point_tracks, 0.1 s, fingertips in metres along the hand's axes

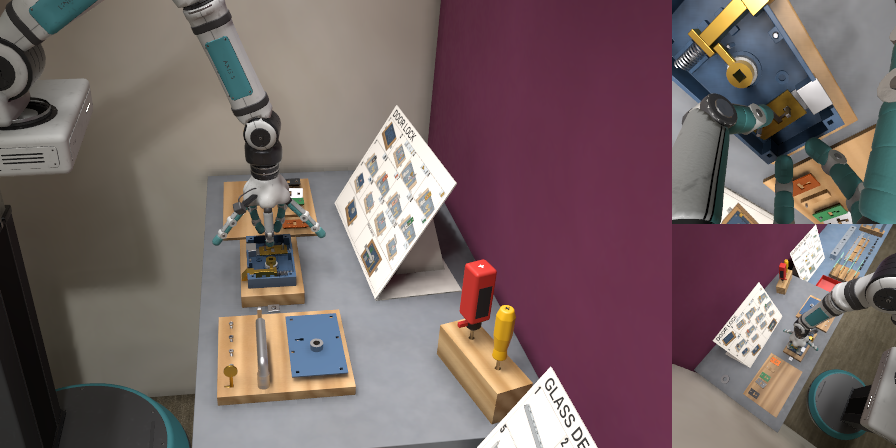R -147 20 1552, 0 84 55, -13 -54 83, 42, tips 0 -29 146, 112 -36 130, 17 23 147, -17 24 146, -112 -36 130. Base. Camera 1713, 2 -86 -51
0: (265.1, 185.0, 1.486)
1: (268.9, 240.2, 1.526)
2: (267.5, 224.6, 1.577)
3 thumb: (0.000, -0.029, 0.146)
4 index: (0.112, -0.036, 0.130)
5 middle: (0.017, 0.023, 0.147)
6 ring: (-0.017, 0.024, 0.146)
7 little: (-0.112, -0.036, 0.130)
base: (0.000, 0.000, 0.000)

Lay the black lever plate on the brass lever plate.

0: (267.1, 173.1, 1.514)
1: (270.8, 227.8, 1.553)
2: (269.4, 212.5, 1.605)
3 thumb: (0.000, -0.030, 0.146)
4 index: (0.113, -0.037, 0.130)
5 middle: (0.018, 0.024, 0.147)
7 little: (-0.112, -0.036, 0.129)
